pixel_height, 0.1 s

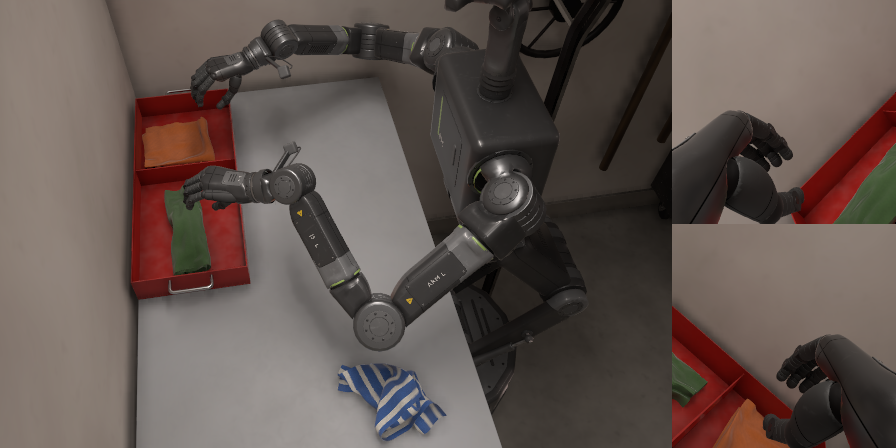R -298 1039 1187, -48 85 -23, -76 -53 -37, 38, tips 15 21 124, 21 74 125, 4 74 125, -13 75 122, -27 77 109. L -263 1007 854, -52 85 11, 83 53 -17, 32, tips 15 -23 124, 21 -70 125, 4 -70 125, -12 -71 122, -27 -72 109. Base. Camera 1234, 0 79 62, 100 0 0

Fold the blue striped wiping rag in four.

R218102201497494504502t500499500i500501500m500500500r500500500 L205199227t500500500i500500500m500499500l500500501 B500500500
